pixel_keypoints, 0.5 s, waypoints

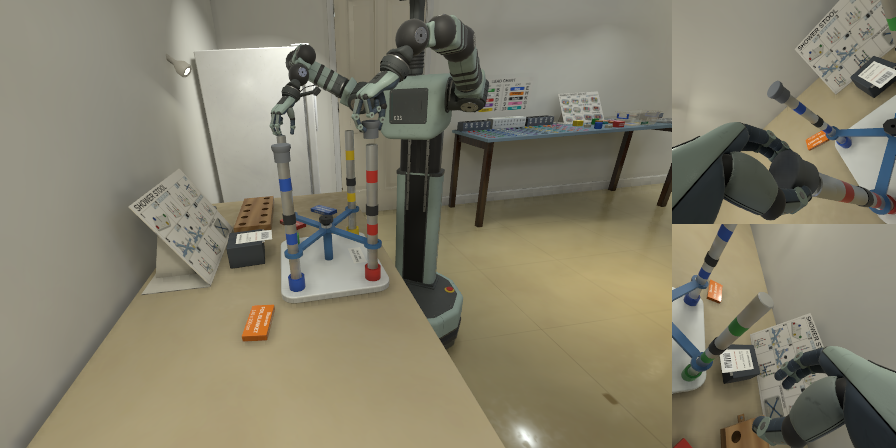R -171 -310 1101, 6 91 40, -68 34 -66, 42, tips 13 12 104, 20 66 105, 5 67 105, -8 34 55. L 80 -225 748, 6 91 40, 92 -20 33, 28, tips 13 -19 104, 20 -59 105, 5 -60 105, -8 -36 47. Base. Camera 521, -5 -92 -40

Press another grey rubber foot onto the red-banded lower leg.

R444306500457361503441365497t500500500i500500500m500500500r500500500 L535276504541360500528361506t502489498i499505499m500505498r500499500 B500500500
